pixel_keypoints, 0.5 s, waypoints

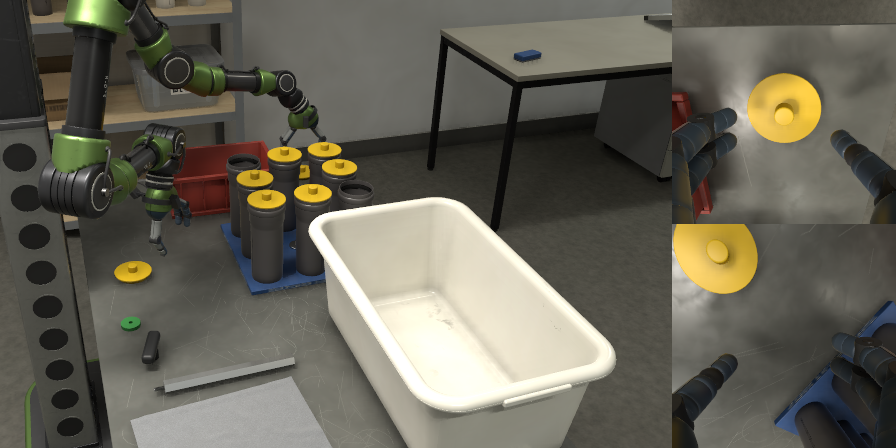R -379 25 1761, 7 69 72, 33 -70 64, 79, tips 0 -49 145, 12 48 146, -12 47 146. L -101 -211 2275, -4 87 50, 97 -9 23, 80, tips 0 49 145, 12 -47 147, -12 -48 147. Base. Camera 1038, 4 -86 -50

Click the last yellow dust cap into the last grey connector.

R298470521287544515324524504t500500500i500500500m500500500 L467338500483392501448396500t500500500m500500500 B500500500
